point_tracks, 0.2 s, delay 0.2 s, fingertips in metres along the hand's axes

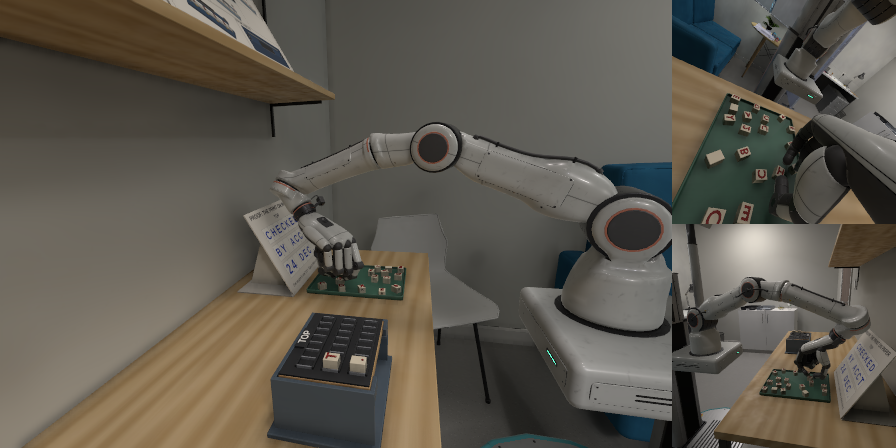R 9 153 902, 9 98 20, 78 5 -62, 9, tips 25 45 155, 25 89 157, 9 61 105, -14 57 93, -31 55 84. Base. Camera 379, -3 -97 -24
0: (334.3, 236.4, 0.879)
1: (334.0, 278.2, 0.911)
2: (342.5, 279.9, 0.893)
3 thumb: (0.025, 0.045, 0.155)
4 index: (0.025, 0.089, 0.157)
5 middle: (0.009, 0.061, 0.105)
6 ring: (-0.014, 0.057, 0.093)
7 little: (-0.031, 0.055, 0.084)
base: (0.000, 0.000, 0.000)

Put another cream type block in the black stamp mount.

0: (334.4, 237.9, 0.879)
1: (334.1, 279.6, 0.912)
2: (342.5, 281.4, 0.894)
4 index: (0.025, 0.088, 0.156)
5 middle: (0.009, 0.062, 0.106)
6 ring: (-0.014, 0.057, 0.094)
7 little: (-0.030, 0.055, 0.084)
